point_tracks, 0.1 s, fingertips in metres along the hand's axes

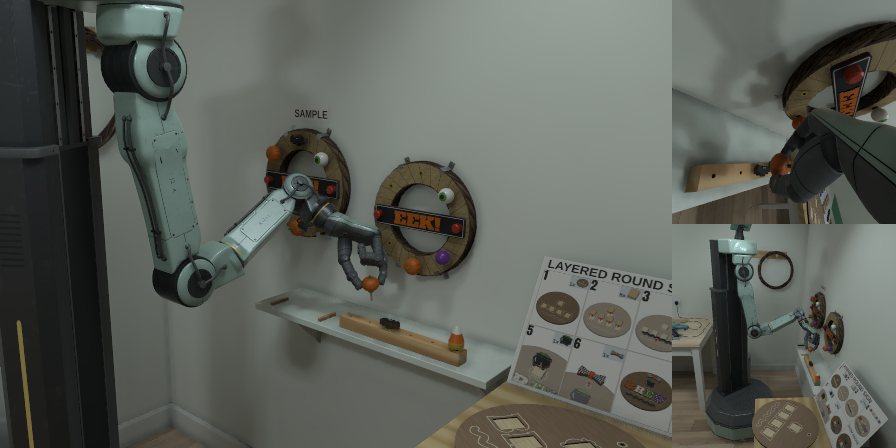R 75 127 1446, 21 94 -26, 97 -17 17, 17, tips 20 31 148, 20 82 150, 8 52 78, -14 50 71. Camera 566, 1 -98 -22
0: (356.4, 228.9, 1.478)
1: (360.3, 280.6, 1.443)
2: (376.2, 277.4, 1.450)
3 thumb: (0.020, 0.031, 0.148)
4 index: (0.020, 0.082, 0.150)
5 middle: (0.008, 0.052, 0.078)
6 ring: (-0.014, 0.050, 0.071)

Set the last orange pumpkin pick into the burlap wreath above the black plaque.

0: (353.1, 216.7, 1.461)
1: (363.3, 268.5, 1.442)
2: (373.0, 265.7, 1.444)
3 thumb: (0.020, 0.040, 0.146)
4 index: (0.021, 0.073, 0.148)
5 middle: (0.008, 0.053, 0.076)
6 ring: (-0.014, 0.051, 0.068)
